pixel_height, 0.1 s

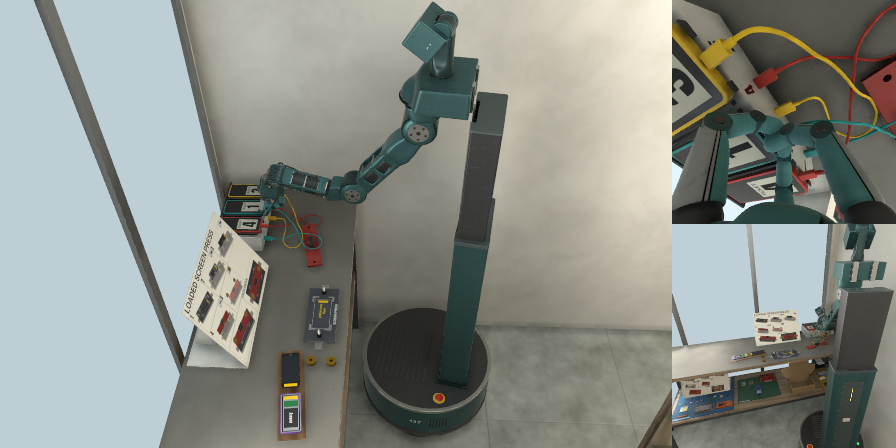R -314 1577 1735, -9 99 5, 43 8 -90, 10, tips 0 -11 135, -13 -8 124, -12 7 136. Base. Camera 1646, -3 69 72, 100 5 0

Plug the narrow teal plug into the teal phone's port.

R268209072500500502490t500512491i500500501m516491488 B500500500
